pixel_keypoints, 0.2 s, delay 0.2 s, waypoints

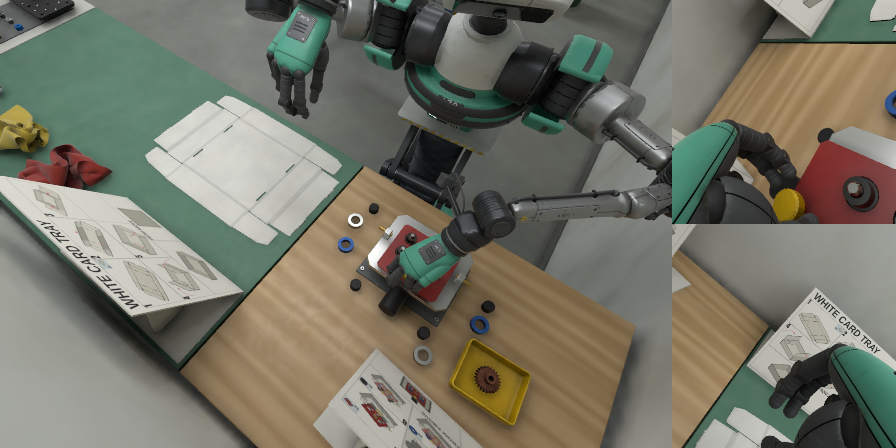R -49 -207 580, -3 49 87, -54 73 -42, 23, tips 15 28 124, 24 66 126, 6 66 125, -10 40 66, -21 39 60. L 149 102 708, -3 49 87, 92 -33 21, 35, tips 24 -22 124, 23 -72 125, 7 -72 125, -10 -40 66, -22 -39 59. Base. Camera 766, 3 -49 -87

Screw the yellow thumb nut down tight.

R467217502479307503462331499t500500500i500501500m500500500l500499500 L587537498585566500561581498t491501500i500500500m500500500r500499499l500500500 B501500500
